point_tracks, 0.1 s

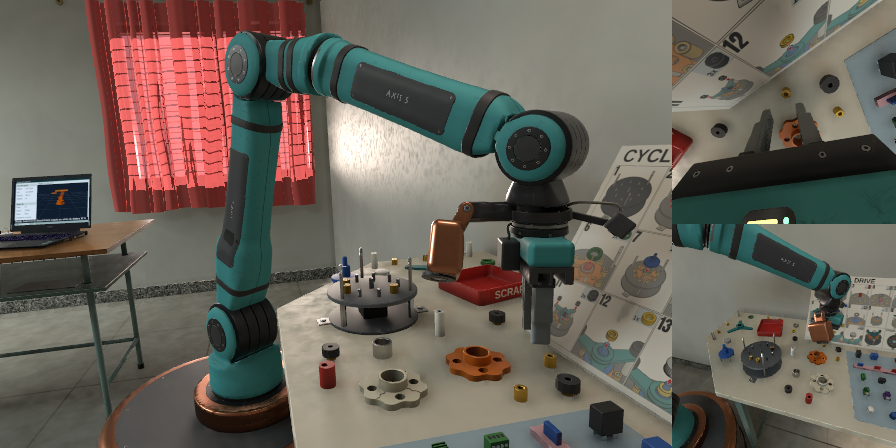R 252 130 540, 5 98 17, -18 18 -97, 33. Camera 282, -6 -98 -17
0: (537.6, 232.6, 0.520)
1: (529.1, 317.6, 0.566)
2: (540.6, 334.6, 0.515)

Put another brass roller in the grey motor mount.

0: (547.9, 243.8, 0.514)
1: (540.9, 329.3, 0.558)
2: (550.4, 347.4, 0.508)
